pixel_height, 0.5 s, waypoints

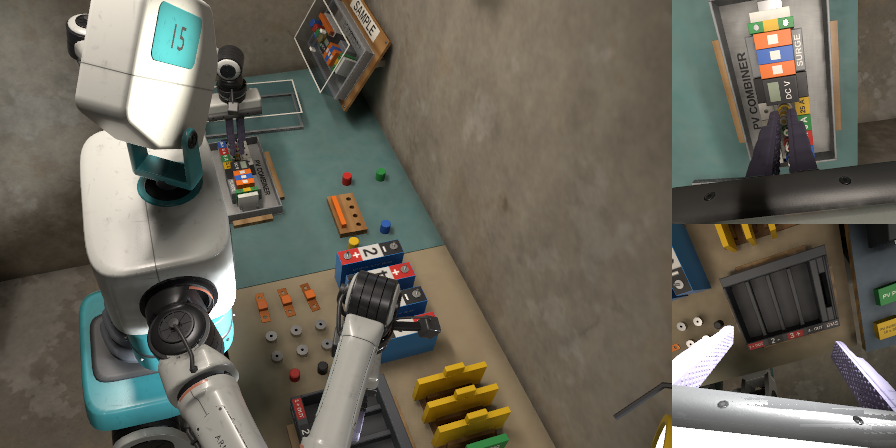R 84 920 465, 0 100 0, -13 0 -99, 128. L -193 1089 1215, 0 100 0, -95 1 -30, 9. Base. Camera 1187, 4 75 66, 100 -6 0

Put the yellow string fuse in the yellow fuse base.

R355391267 L237155074500500500491 B500500500
